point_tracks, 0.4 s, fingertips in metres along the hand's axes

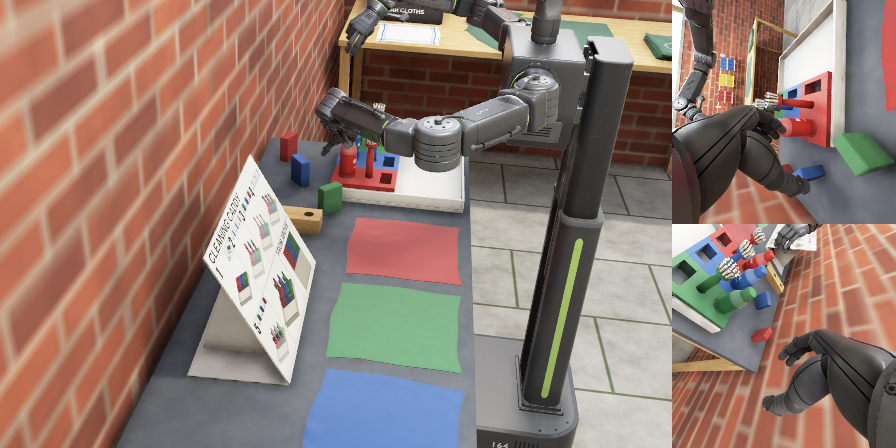R 56 -520 2352, -42 67 61, -46 42 -78, 50, tips 12 8 104, 20 71 106, 6 71 105, -8 34 55, -18 32 50. L -1 -188 1965, -41 54 74, -70 33 -63, 66, tips 13 0 104, 17 -79 105, 3 -79 105, -10 -79 102, -23 -80 90. Base. Camera 996, 4 -87 -50
0: (371.9, 13.8, 2.279)
1: (359.0, 44.6, 2.380)
2: (348.6, 50.6, 2.325)
3 thumb: (0.012, 0.008, 0.104)
4 index: (0.020, 0.071, 0.106)
5 middle: (0.006, 0.071, 0.105)
6 ring: (-0.008, 0.034, 0.055)
7 little: (-0.018, 0.032, 0.050)
10: (355.6, 116.3, 1.876)
11: (322.4, 151.9, 1.938)
12: (346.8, 142.5, 1.992)
13 thumb: (0.013, 0.000, 0.104)
14 index: (0.017, -0.079, 0.105)
15 middle: (0.003, -0.079, 0.105)
16 ring: (-0.010, -0.079, 0.102)
17 little: (-0.023, -0.080, 0.090)
base: (0.000, 0.000, 0.000)

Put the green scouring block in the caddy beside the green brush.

0: (371.9, 13.8, 2.279)
1: (359.0, 44.7, 2.380)
2: (348.6, 50.6, 2.325)
3 thumb: (0.012, 0.007, 0.104)
5 middle: (0.006, 0.071, 0.106)
7 little: (-0.017, 0.032, 0.050)
10: (348.7, 138.3, 1.893)
11: (317.6, 173.0, 1.959)
12: (344.0, 164.1, 2.008)
